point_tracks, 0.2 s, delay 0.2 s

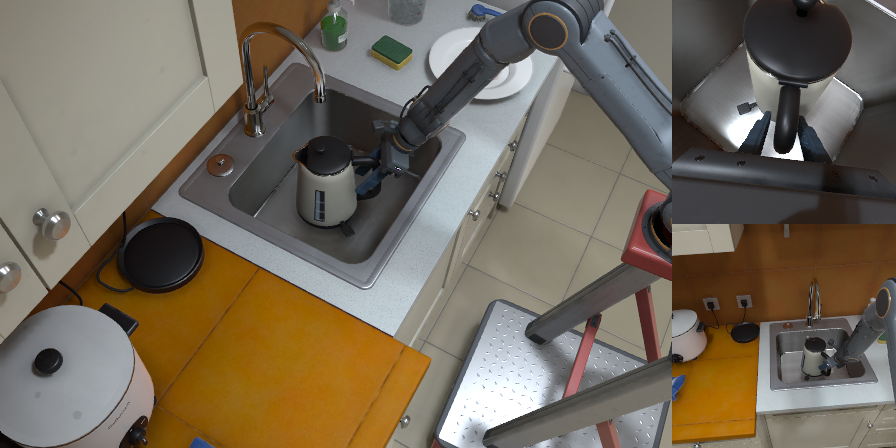R 63 -107 1698, -52 47 71, 2 -83 56, 48. Camera 2189, 1 -56 -83
0: (388.3, 152.8, 1.613)
1: (360.5, 190.5, 1.679)
2: (360.4, 168.6, 1.717)

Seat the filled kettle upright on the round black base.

0: (388.4, 153.0, 1.613)
1: (360.3, 184.1, 1.690)
2: (360.3, 175.1, 1.706)
